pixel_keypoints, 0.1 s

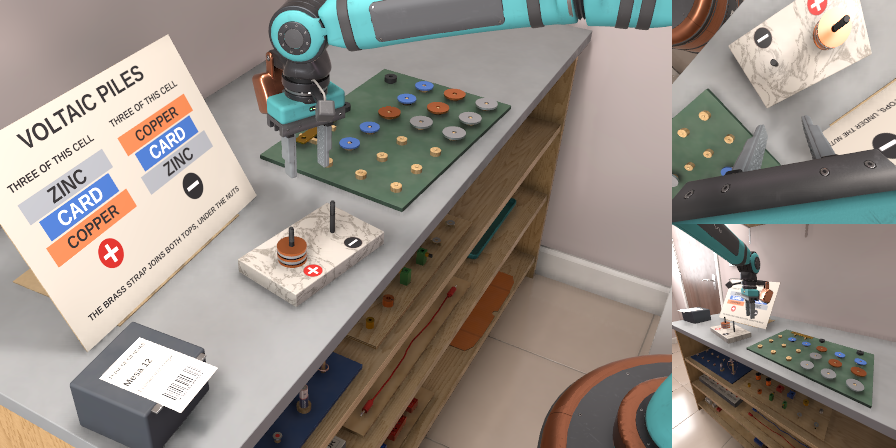R -45 -95 1259, 0 81 58, -83 32 -45, 49. Camera 775, 1 -81 -59

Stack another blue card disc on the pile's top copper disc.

R483270552501362549466379550
